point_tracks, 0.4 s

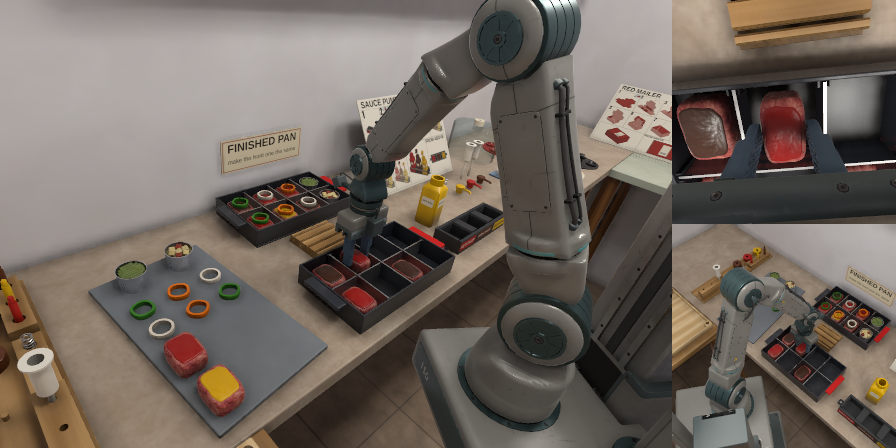R 45 69 894, -11 84 53, 72 -30 63, 42. Base. Camera 578, 12 -84 -53
0: (363.3, 207.7, 0.830)
1: (345.2, 259.2, 0.875)
2: (364.6, 249.4, 0.914)
base: (0.000, 0.000, 0.000)

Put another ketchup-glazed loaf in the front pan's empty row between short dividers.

0: (362.2, 213.0, 0.837)
1: (344.7, 263.6, 0.882)
2: (363.1, 254.1, 0.920)
